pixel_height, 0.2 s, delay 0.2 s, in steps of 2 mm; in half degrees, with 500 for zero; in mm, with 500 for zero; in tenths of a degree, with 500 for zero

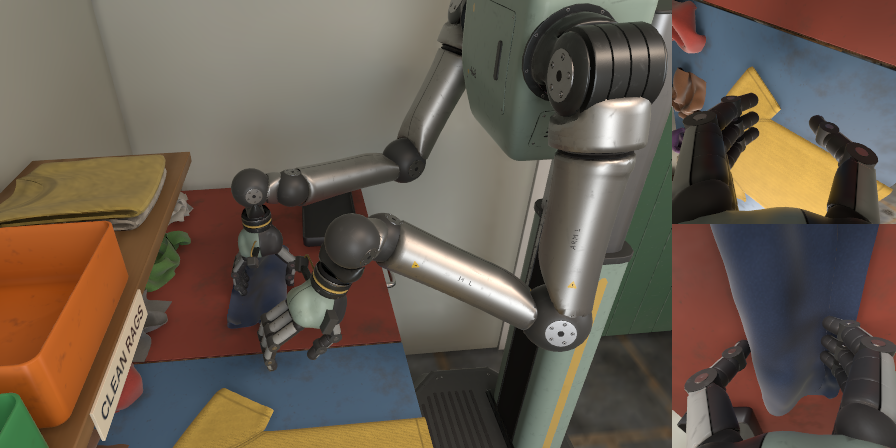R -168 691 846, 4 100 0, -100 4 -3, 82, tips 0 -48 145, 23 51 146, 0 51 146, -23 52 146. L -86 608 564, -42 91 -2, 85 40 33, 59, tips 0 39 145, 23 -37 147, 0 -37 146, -23 -38 147. Base. Camera 1511, -1 54 84, 100 3 0

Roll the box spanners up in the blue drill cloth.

R264281408500500499516t500492500i500508499m500508499r500507499 L292350452500500500501t500500500i500500500m500500500r500500500 B500500500
